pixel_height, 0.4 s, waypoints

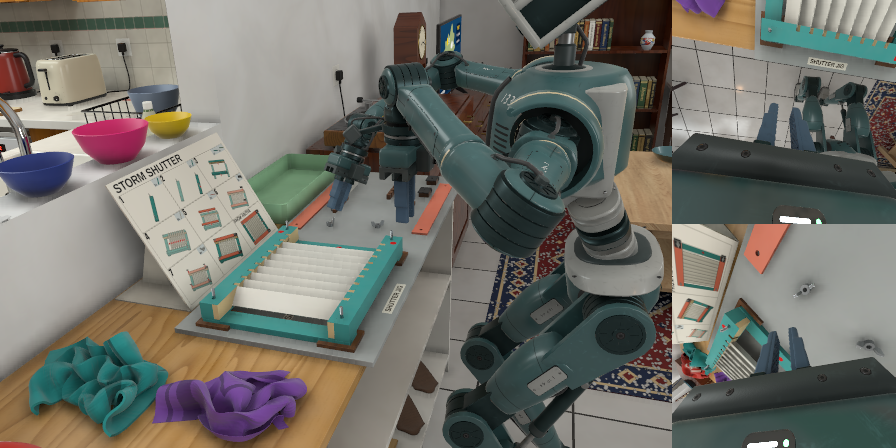R -29 528 1376, -38 88 -29, 71 47 52, 15. L 95 362 894, 0 100 0, 41 0 91, 18. Base. Camera 616, -2 39 92, 100 5 0

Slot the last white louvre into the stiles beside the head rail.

R338188090510546478500 L404211253 B500500500
